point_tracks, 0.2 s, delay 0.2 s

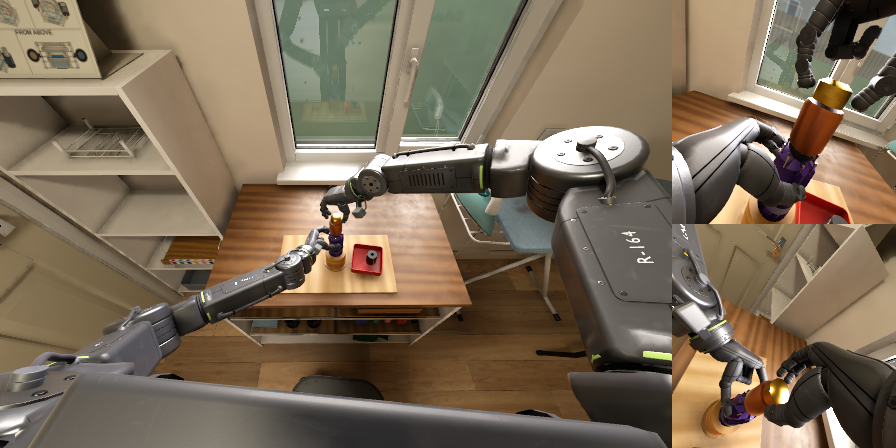R -2 -20 641, 1 61 79, -89 -35 28, 35, tips 12 15 105, 20 63 106, 5 63 105, -8 34 51, -19 33 47. L -7 46 725, 80 4 60, 39 72 -56, 40, tips 12 -10 104, 20 -63 105, 5 -63 105, -9 -36 47, -18 -35 42. Base. Head 5 52. Camera 762, 0 -61 -79
0: (333.9, 184.0, 0.547)
1: (343.3, 219.4, 0.634)
2: (325.8, 212.6, 0.649)
3: (0.012, 0.015, 0.105)
4: (0.020, 0.063, 0.106)
5: (0.005, 0.063, 0.105)
6: (-0.008, 0.034, 0.051)
7: (-0.019, 0.033, 0.047)
10: (299.2, 237.5, 0.653)
11: (336.6, 244.8, 0.708)
12: (329.2, 230.4, 0.742)
13: (0.012, -0.010, 0.104)
14: (0.020, -0.063, 0.105)
15: (0.005, -0.063, 0.105)
16: (-0.009, -0.036, 0.047)
17: (-0.018, -0.035, 0.042)
base: (0.000, 0.000, 0.000)
head: (0.080, 0.906)

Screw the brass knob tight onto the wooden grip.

0: (335.2, 184.3, 0.547)
1: (344.0, 213.0, 0.649)
2: (326.0, 219.3, 0.634)
3: (0.013, 0.015, 0.105)
4: (0.020, 0.064, 0.106)
5: (0.006, 0.063, 0.105)
6: (-0.008, 0.034, 0.055)
7: (-0.018, 0.033, 0.048)
10: (299.6, 237.5, 0.653)
11: (336.0, 242.9, 0.712)
12: (330.4, 232.0, 0.738)
13: (0.016, -0.043, 0.096)
14: (0.018, -0.049, 0.102)
15: (0.004, -0.048, 0.100)
16: (-0.009, -0.036, 0.046)
